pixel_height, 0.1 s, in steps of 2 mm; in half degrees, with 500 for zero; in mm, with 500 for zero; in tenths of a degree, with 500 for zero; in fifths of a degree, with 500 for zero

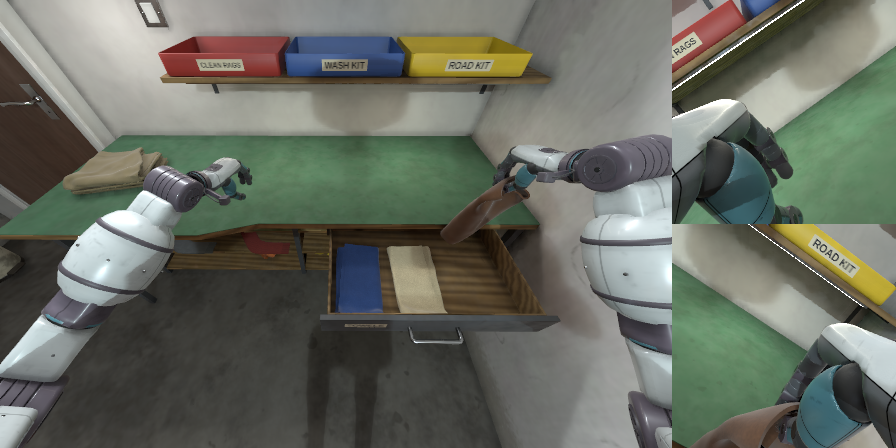R 458 396 493, 0 96 27, 0 -27 96, 3, tips 13 48 152, 25 68 154, 5 73 155. L -306 478 581, 7 91 41, -15 42 -90, 32, tips 22 -32 153, 30 -84 155, 6 -84 154. Base. Head 0 49. Camera 1402, 0 75 66, 100 0 0

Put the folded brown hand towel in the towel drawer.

R497183499499500500497t511531487i503478491m501487494 L243187462500500500501t500501500i500499500m500500500 B500500500
